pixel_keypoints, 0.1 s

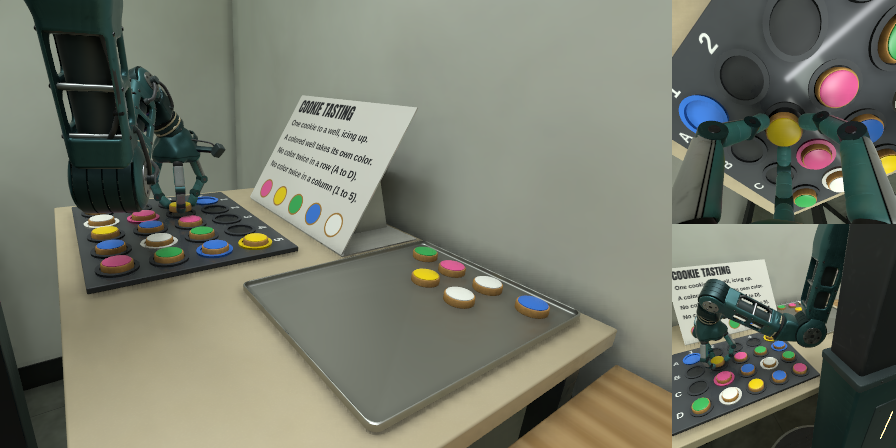R -337 -45 856, -6 94 33, -59 24 -77, 40, tips 0 -28 152, 25 14 151, -24 14 151. Base. Camera 296, 5 -94 -33

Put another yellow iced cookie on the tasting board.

R340387499353467493335473506t500506498i490495496m510496496 B500500500
